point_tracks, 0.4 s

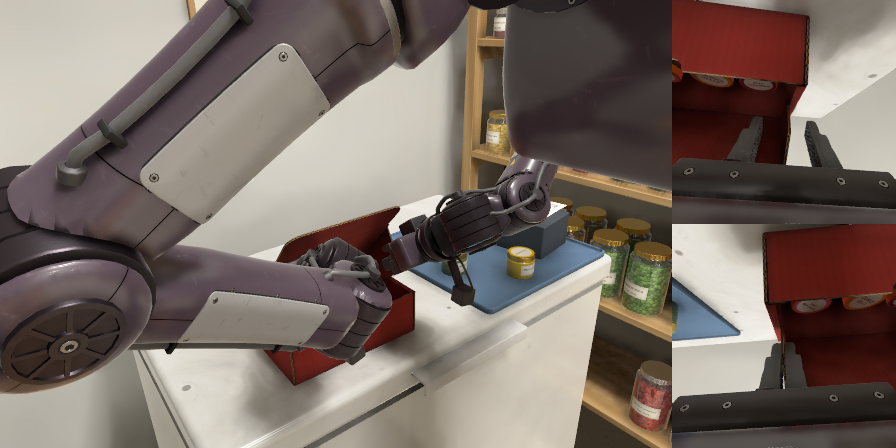R 94 64 840, -40 31 86, -83 26 -49, 3. L -78 121 738, -41 31 86, -83 27 -49, 48. Base. Camera 1363, -6 -92 -40
0: (431.8, 241.2, 0.737)
1: (396.2, 259.2, 0.846)
2: (385.7, 263.3, 0.835)
10: (311.7, 289.5, 0.635)
11: (261.0, 313.9, 0.721)
12: (301.6, 297.5, 0.755)
base: (0.000, 0.000, 0.000)

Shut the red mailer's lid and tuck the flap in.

0: (431.7, 241.3, 0.739)
1: (396.3, 259.5, 0.847)
2: (385.2, 263.8, 0.836)
10: (312.0, 289.5, 0.635)
11: (252.4, 317.4, 0.715)
12: (309.6, 294.5, 0.762)
